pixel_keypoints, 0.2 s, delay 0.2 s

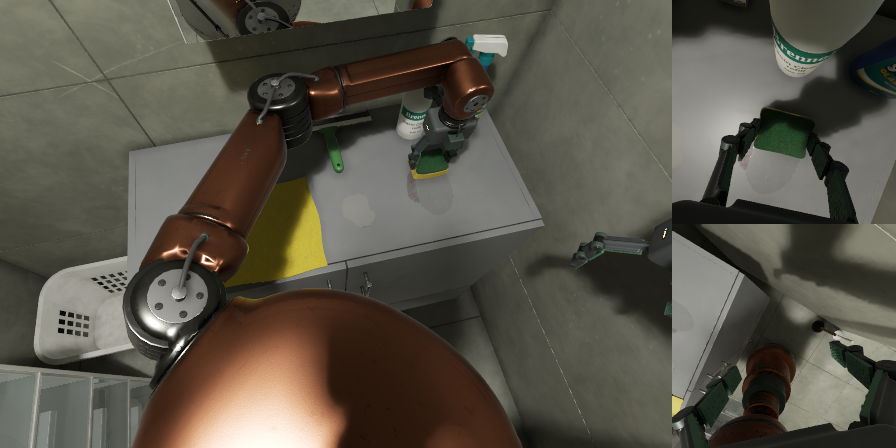R 462 100 599, 0 42 91, 85 48 -23, 138. L 240 -165 935, -2 33 94, 98 -18 8, 78. Camera 819, 0 -42 -91

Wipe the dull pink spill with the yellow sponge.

R843553500 L606374502608408501574417502
